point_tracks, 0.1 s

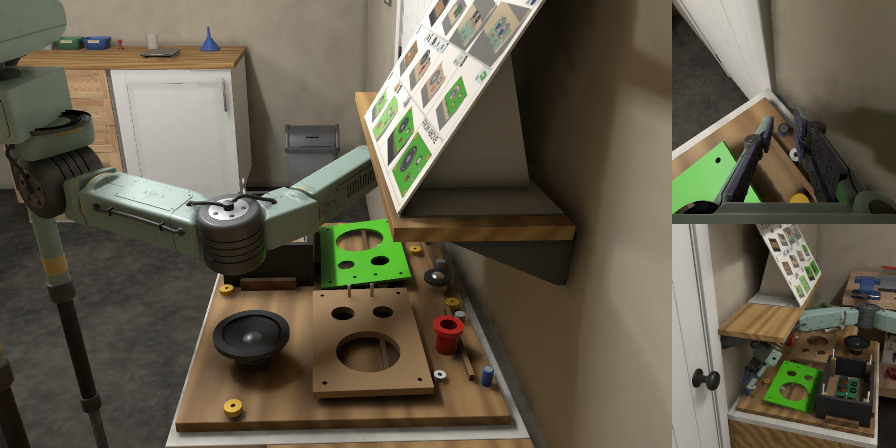R 203 -22 1231, 42 45 79, 79 25 -56, 26. Base. Camera 590, 0 -90 -44
0: (410.3, 185.5, 1.137)
1: (418.0, 210.5, 1.244)
2: (436.5, 215.6, 1.218)
base: (0.000, 0.000, 0.000)

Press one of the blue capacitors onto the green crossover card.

0: (413.7, 185.6, 1.146)
1: (418.2, 214.9, 1.250)
2: (436.6, 220.2, 1.224)
